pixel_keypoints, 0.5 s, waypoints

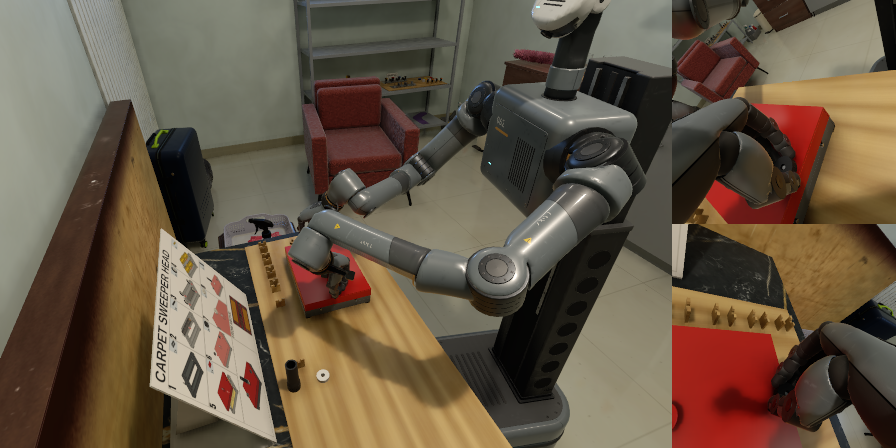R -68 48 1138, 3 83 55, -92 -19 33, 11, tips 17 33 123, 24 57 124, 6 64 124, -13 42 57. L 4 164 961, 1 83 56, -38 52 -77, 14, tips 17 -32 123, 25 -62 124, 6 -64 124, -13 -42 57. Base. Camera 748, -3 -83 -56

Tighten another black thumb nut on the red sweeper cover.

R474471500482524499471520502t500497500i500504500m500503500r500499500 L500540501498603497504587503t500503501i500497500m500497500r500500499 B500500500
